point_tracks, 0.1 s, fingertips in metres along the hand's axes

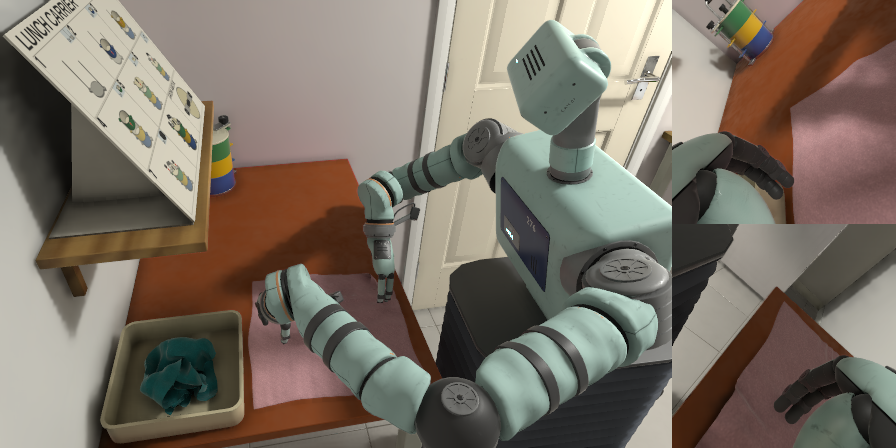R 100 133 1004, 0 74 68, -1 68 -74, 43, tips 12 11 105, 17 67 105, 3 67 105. L -109 192 873, -1 80 59, 55 50 -67, 44, tips 13 -11 104, 18 -67 105, 4 -68 105. Base. Camera 753, 1 -80 -59
0: (386.4, 246.3, 0.922)
1: (381.5, 274.8, 1.027)
2: (383.3, 298.0, 0.980)
3 thumb: (0.012, 0.011, 0.105)
4 index: (0.017, 0.067, 0.105)
5 middle: (0.003, 0.067, 0.105)
10: (271.0, 279.3, 0.801)
11: (284.0, 338.7, 0.851)
12: (267.7, 316.3, 0.894)
13 thumb: (0.013, -0.011, 0.104)
14 index: (0.018, -0.067, 0.105)
15 middle: (0.004, -0.068, 0.105)
base: (0.000, 0.000, 0.000)

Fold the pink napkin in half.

0: (388.5, 256.6, 0.903)
1: (382.2, 288.2, 1.003)
2: (385.6, 311.3, 0.954)
3 thumb: (0.012, 0.011, 0.104)
10: (269.7, 278.5, 0.833)
11: (281.4, 336.1, 0.883)
12: (267.8, 313.4, 0.927)
